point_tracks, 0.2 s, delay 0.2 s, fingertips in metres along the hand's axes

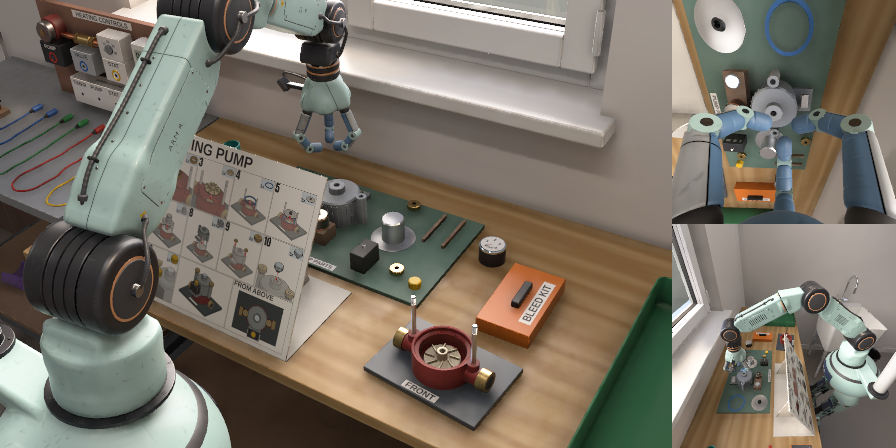R -12 -145 1528, 7 80 59, 87 -33 36, 23, tips 0 -23 132, 15 9 132, -15 9 133. Base. Camera 936, -7 -80 -59
0: (323.9, 88.7, 1.457)
1: (318.6, 149.6, 1.520)
2: (338.5, 142.7, 1.536)
3 thumb: (0.000, -0.023, 0.132)
4 index: (0.015, 0.009, 0.132)
5 middle: (-0.015, 0.009, 0.133)
base: (0.000, 0.000, 0.000)

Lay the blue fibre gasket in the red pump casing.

0: (304.4, 95.1, 1.551)
1: (301.1, 151.3, 1.617)
2: (317.6, 146.3, 1.629)
3 thumb: (0.000, -0.018, 0.132)
4 index: (0.014, 0.008, 0.132)
5 middle: (-0.013, 0.008, 0.132)
